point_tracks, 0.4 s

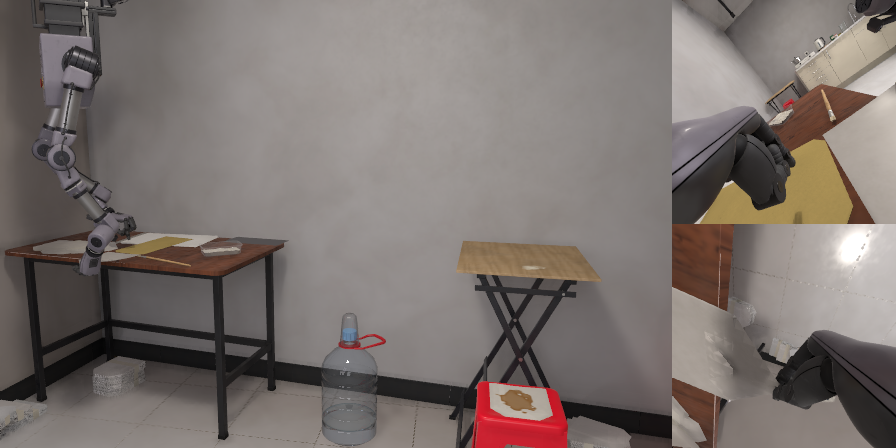R -1008 166 2186, -79 7 61, 14 99 6, 0, tips 15 38 125, 21 51 126, 5 51 127, -11 47 122, -28 49 110. L -930 60 2466, 41 91 4, -88 38 29, 0, tips 21 -44 80, 20 -45 124, 5 -44 75, -11 -40 66, -27 -37 60. Base. Camera 1279, 0 -99 -17
0: (97.9, 263.7, 2.112)
1: (81.9, 262.1, 2.185)
2: (82.7, 267.0, 2.187)
3: (0.015, 0.038, 0.125)
4: (0.021, 0.051, 0.126)
5: (0.005, 0.051, 0.127)
6: (-0.011, 0.047, 0.122)
7: (-0.028, 0.049, 0.110)
10: (117.0, 212.0, 2.461)
11: (126.7, 237.1, 2.469)
12: (130.1, 235.4, 2.463)
13: (0.021, -0.044, 0.080)
14: (0.020, -0.045, 0.124)
15: (0.005, -0.044, 0.075)
16: (-0.011, -0.040, 0.066)
17: (-0.027, -0.037, 0.060)
base: (0.000, 0.000, 0.000)

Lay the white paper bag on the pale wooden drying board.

0: (95.9, 262.7, 2.102)
1: (79.8, 261.1, 2.175)
2: (80.6, 266.0, 2.176)
3: (0.017, 0.057, 0.118)
4: (0.020, 0.040, 0.122)
5: (0.005, 0.044, 0.123)
10: (116.9, 211.2, 2.460)
11: (126.6, 236.3, 2.468)
12: (130.0, 234.7, 2.462)
13: (0.021, -0.044, 0.081)
14: (0.020, -0.047, 0.124)
15: (0.005, -0.044, 0.074)
